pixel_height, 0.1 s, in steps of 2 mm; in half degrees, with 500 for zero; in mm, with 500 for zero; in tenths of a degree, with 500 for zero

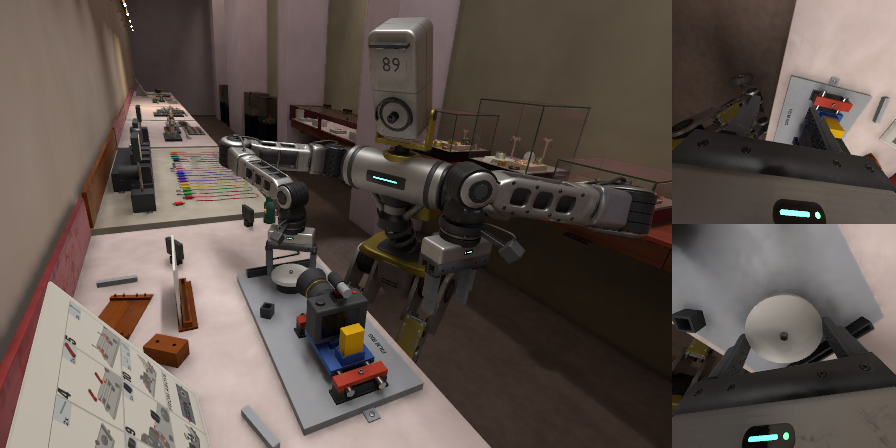R -85 476 811, 0 100 0, -100 0 7, 97. L 212 346 521, 0 100 0, -89 0 -45, 64. Base. Camera 1354, 3 38 92, 100 -7 0

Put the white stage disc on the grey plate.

R290273436500500500490 B500500500
